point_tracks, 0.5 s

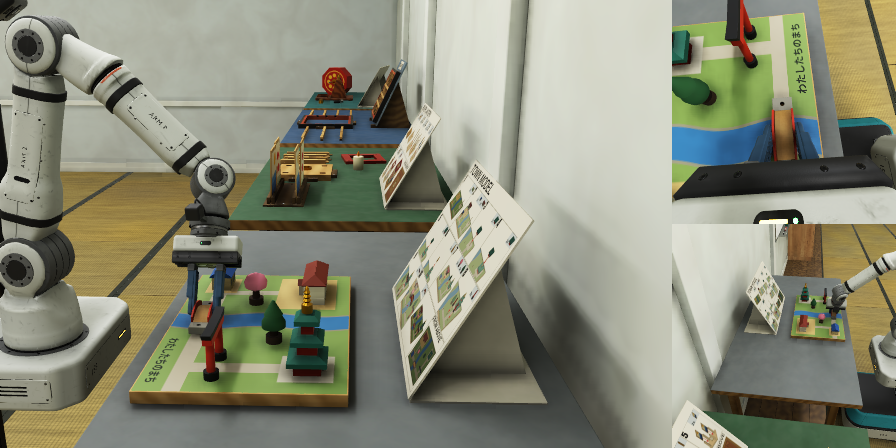R -221 141 1130, -2 97 -25, -100 -1 2, 30. Base. Camera 495, 0 -96 -28
0: (207.9, 237.5, 1.160)
1: (218.1, 307.2, 1.129)
2: (188.7, 306.8, 1.130)
base: (0.000, 0.000, 0.000)

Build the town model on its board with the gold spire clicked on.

0: (207.5, 240.0, 1.160)
1: (222.6, 309.7, 1.130)
2: (184.4, 309.4, 1.132)
